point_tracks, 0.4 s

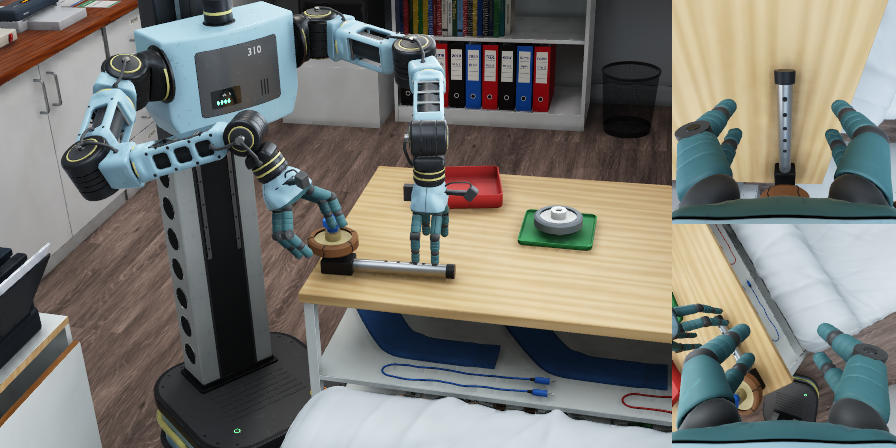R -31 21 1736, 55 80 24, -68 60 -41, 69, tips 19 -43 131, 19 43 131, -19 43 131, -19 -43 131. L 182 38 1915, 6 89 45, -25 45 -85, 99, tips 19 58 131, 19 -58 131, -19 -58 131, -19 58 131. Base. Camera 1769, -6 -89 -45
0: (278.5, 179.8, 1.707)
1: (334.8, 219.6, 1.755)
2: (299.7, 250.6, 1.718)
3: (0.019, -0.043, 0.131)
4: (0.019, 0.043, 0.131)
5: (-0.019, 0.043, 0.131)
6: (-0.019, -0.043, 0.131)
10: (428.5, 186.5, 1.861)
11: (424.0, 257.5, 1.864)
12: (434.5, 228.6, 1.966)
13: (0.019, 0.058, 0.131)
14: (0.019, -0.058, 0.131)
15: (-0.019, -0.058, 0.131)
16: (-0.019, 0.058, 0.131)
base: (0.000, 0.000, 0.000)

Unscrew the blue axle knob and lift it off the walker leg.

0: (308.0, 151.1, 1.790)
1: (343.5, 198.1, 1.863)
2: (310.4, 220.9, 1.813)
10: (428.5, 186.4, 1.861)
11: (424.0, 257.5, 1.864)
12: (434.5, 228.5, 1.966)
